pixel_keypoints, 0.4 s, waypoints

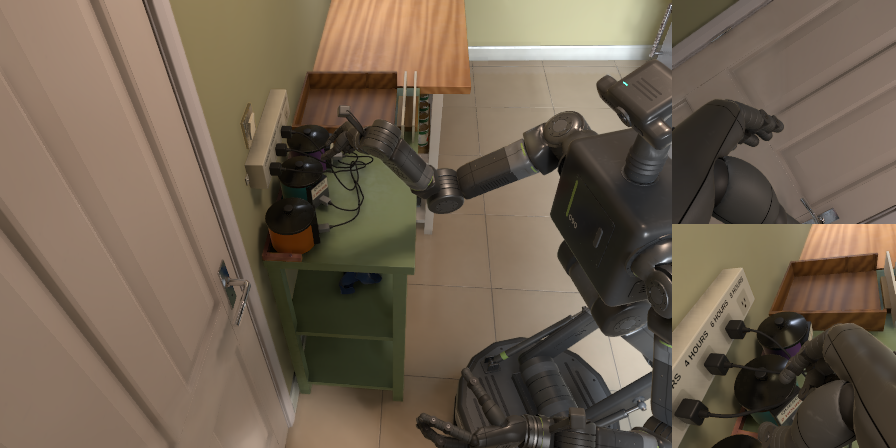R -22 -191 1413, -68 41 61, 19 -71 68, 24, tips 15 20 125, 15 75 126, 6 44 74, -10 41 66, -22 39 60. L 191 299 953, -70 -59 40, 71 -54 45, 96, tips 15 12 123, 21 -106 124, 4 -106 125, -13 -107 122, -28 -104 102. Base. Camera 2056, -7 -68 -73

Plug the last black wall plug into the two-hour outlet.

R528349496493392499496378495t500500500i500500500m500500500r500500500l500500500 L666834500629723500588791500
